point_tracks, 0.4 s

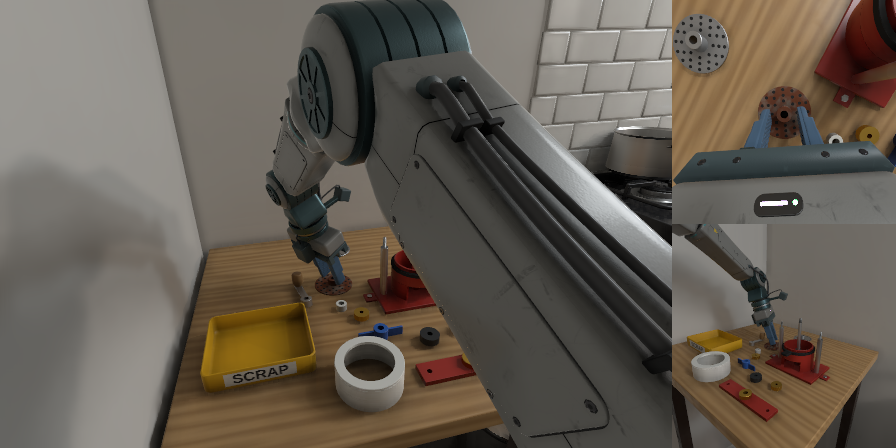R -9 101 707, 28 76 59, 69 26 -67, 34. Camera 407, -4 -91 -41
0: (311.3, 228.7, 0.636)
1: (321.6, 268.1, 0.725)
2: (339.8, 277.6, 0.689)

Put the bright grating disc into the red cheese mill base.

0: (321.4, 205.0, 0.665)
1: (320.0, 245.8, 0.755)
2: (344.6, 249.5, 0.735)
